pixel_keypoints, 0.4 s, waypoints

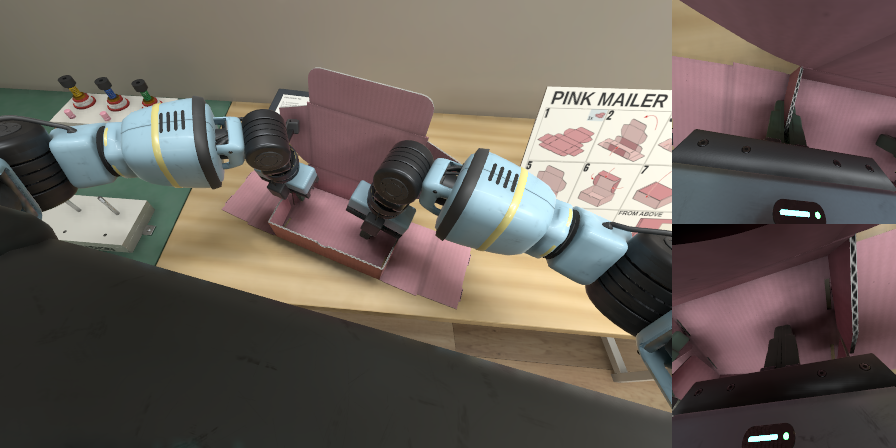R 64 17 595, -16 44 88, 87 49 -8, 0. L -83 -68 638, 13 30 95, 89 38 -24, 3. Base. Head 16 58. Camera 527, 0 -53 -85

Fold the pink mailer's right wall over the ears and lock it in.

R554438397528486416540496414 L451422539468462532461458530 B500500500
